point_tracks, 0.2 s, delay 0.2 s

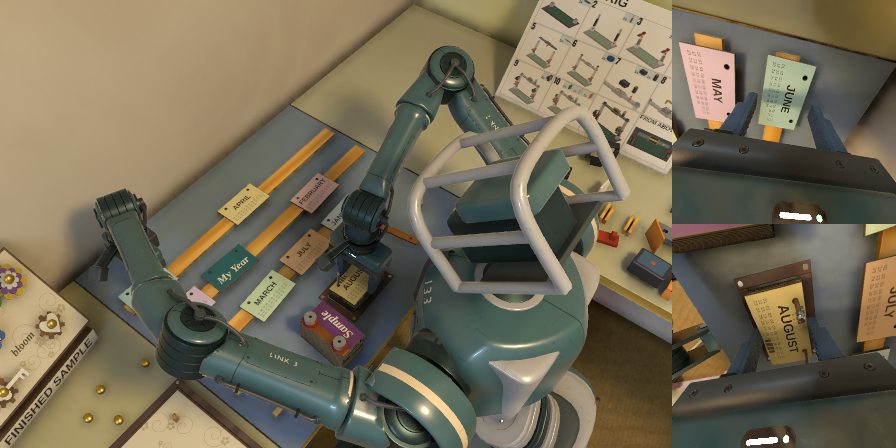R 42 105 1213, -2 61 79, -80 -49 35, 59. L -366 106 1190, -3 61 79, -78 -51 37, 67. Base. Camera 1055, 3 -61 -79
0: (359.9, 241.0, 1.117)
1: (373.2, 287.5, 1.199)
2: (340.3, 266.4, 1.227)
10: (129.5, 241.3, 1.095)
11: (129.1, 266.0, 1.206)
12: (159.5, 290.7, 1.174)
base: (0.000, 0.000, 0.000)

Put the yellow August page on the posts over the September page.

0: (359.7, 240.4, 1.117)
1: (374.8, 288.2, 1.197)
2: (338.2, 264.8, 1.227)
10: (129.6, 241.3, 1.095)
11: (129.2, 266.0, 1.206)
12: (159.6, 290.7, 1.174)
